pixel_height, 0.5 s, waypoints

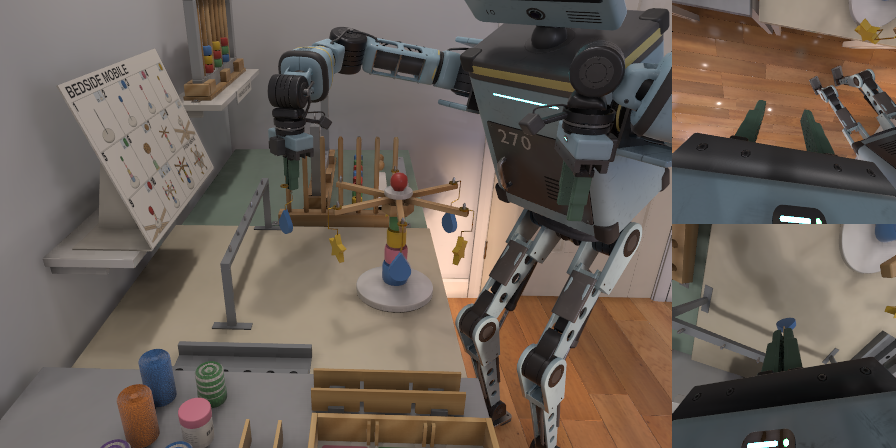R -104 440 1133, -1 100 -1, 62 0 -78, 3. L 363 336 763, 0 100 1, 13 -1 99, 50. Base. Camera 653, 0 43 90, 100 1 0

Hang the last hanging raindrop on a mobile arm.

R305175234500407500497 L569204316
